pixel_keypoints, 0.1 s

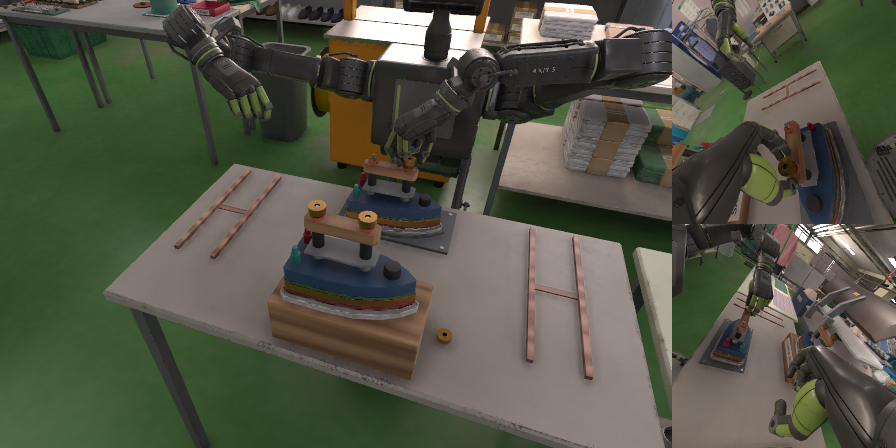R -170 -215 907, 20 78 60, 76 26 -59, 20, tips 16 22 106, 17 71 107, 6 44 74, -10 41 66, -22 39 59. L 159 -140 925, 1 77 64, 100 -1 -1, 32, tips 15 -23 124, 23 -71 126, 6 -70 125, -10 -41 65, -22 -39 58. Base. Camera 667, 0 -77 -64

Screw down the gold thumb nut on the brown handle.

R400262500412345502426348498t500500500i500500500m500500499r500500500l500500500 L578324501583397511560406492t500500500i500500500m500500500r500500501l500500500 B500500500
